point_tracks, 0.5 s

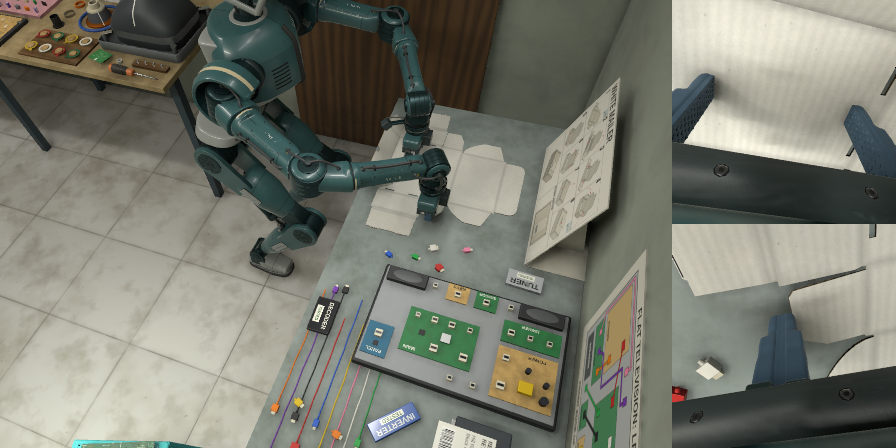R 250 -22 1382, 7 57 82, 34 -78 52, 0. L 232 -196 1519, 7 58 81, 36 -78 52, 110. Base. Camera 1876, -7 -58 -81
0: (431.1, 187.0, 1.284)
1: (426.6, 217.8, 1.377)
2: (428.5, 212.1, 1.388)
10: (415.4, 127.5, 1.422)
11: (419.2, 141.7, 1.553)
12: (406.9, 172.8, 1.486)
base: (0.000, 0.000, 0.000)

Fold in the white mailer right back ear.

0: (434.7, 172.1, 1.272)
1: (431.8, 198.2, 1.376)
2: (433.7, 191.9, 1.384)
10: (414.8, 130.2, 1.430)
11: (418.8, 143.5, 1.561)
12: (406.2, 174.9, 1.496)
